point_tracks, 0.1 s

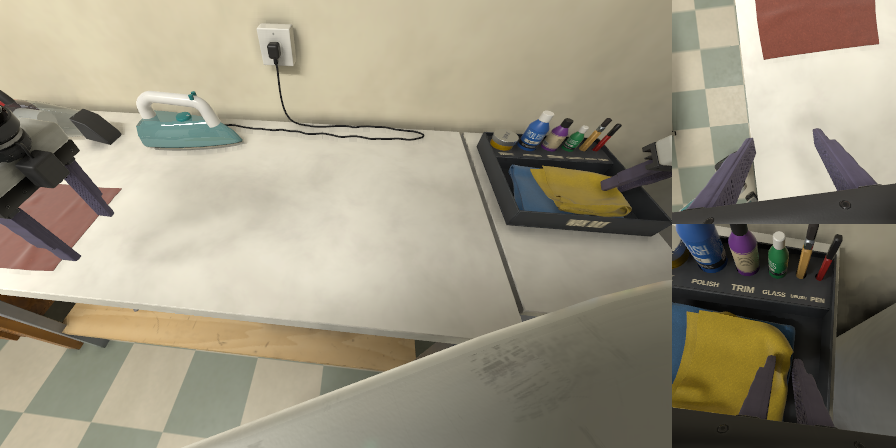R 644 -90 590, 5 22 97, 99 8 -7, 24. L -418 11 429, -14 60 79, 6 -79 61, 80. Base. Head -17 52. Camera 466, 0 -61 -79
0: (681.3, 159.7, 0.473)
1: (605.1, 183.1, 0.592)
2: (625.4, 184.5, 0.589)
10: (27.1, 176.3, 0.335)
11: (103.3, 207.1, 0.460)
12: (63.9, 255.4, 0.399)
base: (0.000, 0.000, 0.000)
head: (-0.305, 0.912)

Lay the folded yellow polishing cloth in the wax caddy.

0: (704.7, 149.0, 0.452)
1: (611.3, 174.9, 0.572)
2: (651.8, 177.5, 0.566)
10: (26.9, 176.2, 0.335)
11: (103.2, 207.2, 0.460)
12: (63.6, 255.4, 0.399)
head: (-0.307, 0.911)
